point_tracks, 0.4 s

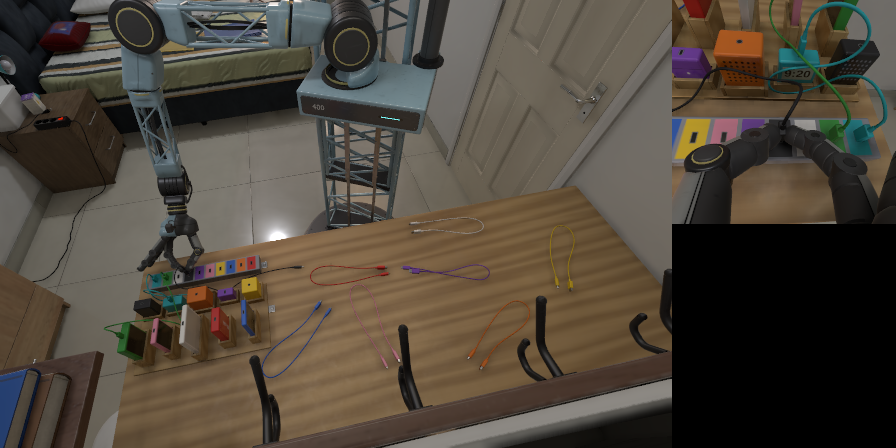R -515 142 1091, 8 99 9, -99 9 -8, 2, tips 0 -15 175, 30 125 157, 0 10 177, -30 126 155. Camera 1016, -4 -58 -81
0: (179.0, 229.8, 1.081)
1: (186.7, 264.4, 1.092)
2: (180.2, 265.0, 1.091)
3: (0.000, -0.015, 0.175)
4: (0.030, 0.125, 0.157)
5: (0.000, 0.010, 0.177)
6: (-0.030, 0.126, 0.155)

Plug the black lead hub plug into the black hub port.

0: (179.7, 230.7, 1.085)
1: (187.1, 265.2, 1.097)
2: (181.1, 265.8, 1.095)
3: (0.000, 0.015, 0.158)
5: (0.000, -0.035, 0.146)
